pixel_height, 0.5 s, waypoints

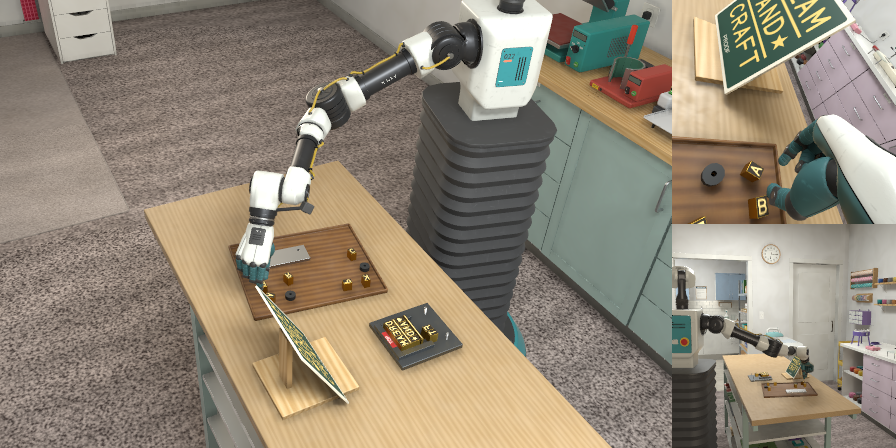R -125 1136 1240, 1 100 -1, -19 -1 -98, 13, tips 15 27 124, 15 66 125, 7 43 74, -10 41 66, -21 39 59. Base. Camera 1204, 3 61 79, 100 -4 0

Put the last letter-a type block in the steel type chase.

R268289045500500500501t500500500i500500500m500500500r500500500l500500500
